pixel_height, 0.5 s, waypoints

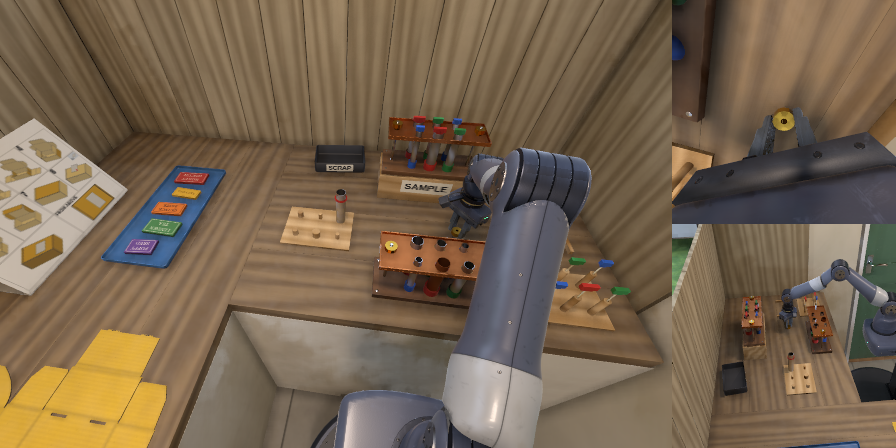R 363 665 569, 0 100 0, -51 0 86, 28. Base. Camera 702, 0 75 67, 100 0 0

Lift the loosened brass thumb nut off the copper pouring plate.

R455233020501507500492 B500500500
